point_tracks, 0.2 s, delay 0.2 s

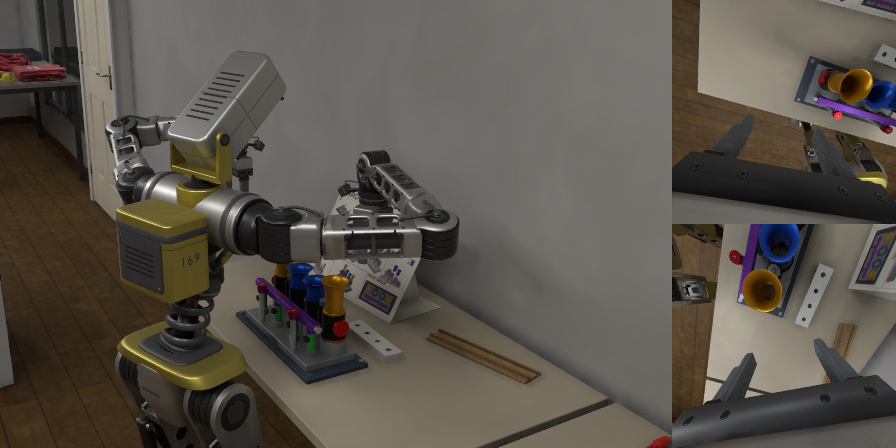R 81 66 1767, -2 95 32, 46 -27 84, 80. L -269 -69 2057, -2 95 32, 56 28 -78, 80. Base. Camera 931, 2 -95 -33
0: (372.0, 201.7, 1.729)
1: (360.6, 258.2, 1.725)
2: (379.0, 244.9, 1.810)
10: (234.1, 153.8, 2.019)
11: (243.8, 202.1, 2.018)
12: (226.6, 192.8, 2.096)
base: (0.000, 0.000, 0.000)

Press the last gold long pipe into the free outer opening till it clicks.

0: (395.0, 192.6, 1.709)
1: (378.7, 248.5, 1.711)
2: (405.5, 237.9, 1.783)
